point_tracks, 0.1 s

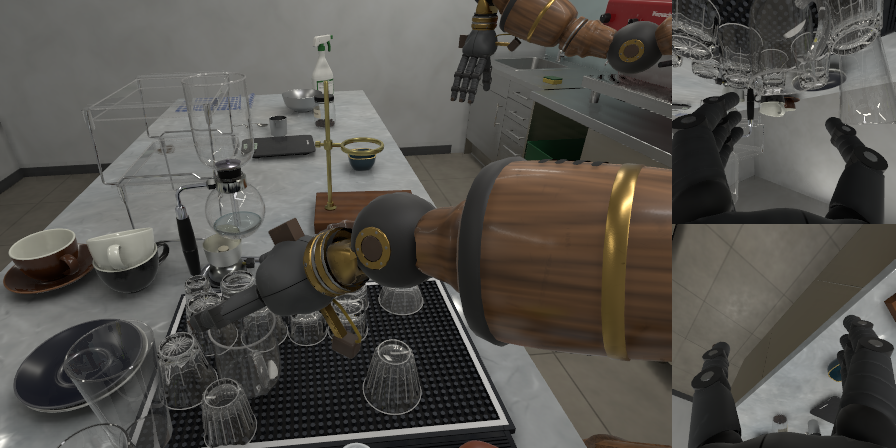R 364 -350 1101, 3 87 50, -65 40 -65, 126, tips 0 -75 145, 23 74 147, 0 74 147, -23 74 147. L -108 83 492, -68 30 67, -58 33 -74, 100, tips 0 59 145, 23 -58 147, 0 -58 147, -23 -58 147. Camera 468, -3 -87 -50
0: (480.9, 39.5, 1.041)
1: (485.8, 84.2, 1.148)
2: (461.7, 94.7, 1.053)
3: (0.000, -0.075, 0.145)
4: (0.023, 0.074, 0.147)
5: (0.000, 0.074, 0.147)
6: (-0.023, 0.074, 0.147)
10: (307.6, 271.0, 0.411)
11: (200.2, 319.6, 0.447)
12: (277.4, 272.7, 0.536)
13: (0.000, 0.059, 0.145)
14: (0.023, -0.058, 0.147)
15: (0.000, -0.058, 0.147)
16: (-0.023, -0.058, 0.147)

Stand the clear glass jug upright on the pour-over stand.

0: (480.8, 39.5, 1.041)
1: (485.7, 84.2, 1.148)
2: (461.6, 94.7, 1.053)
10: (309.6, 296.4, 0.428)
11: (204.5, 342.1, 0.461)
12: (278.0, 292.6, 0.552)
